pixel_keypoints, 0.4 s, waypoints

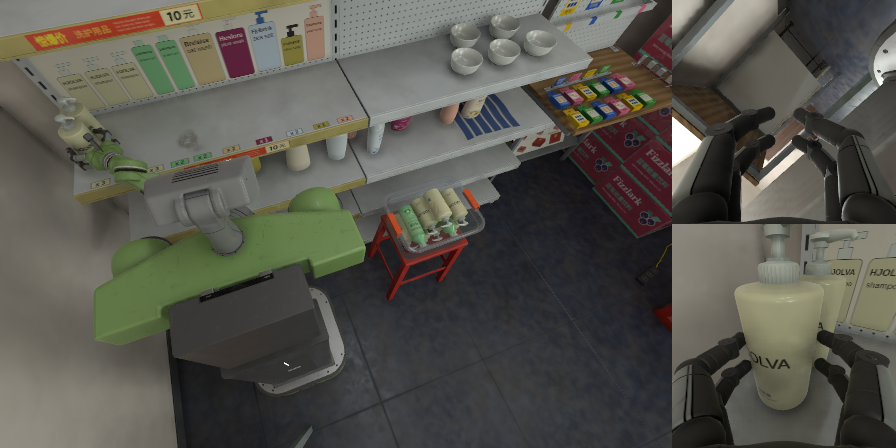R -782 -249 998, -81 -42 42, 57 -73 38, 77, tips 18 -48 147, 18 45 147, -18 45 147, -18 -48 146. L -403 571 1278, 20 94 -29, 65 9 75, 20, tips 18 18 146, 18 -18 147, -18 -18 147, -18 18 147. Base. Camera 1863, 0 -47 -88

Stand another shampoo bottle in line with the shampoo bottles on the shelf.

R293411466259408470288373470t500501500i500502500m500502500r500501500 L397663500403708496397709504t500500500i500501500m500500500r500500500 B500500500
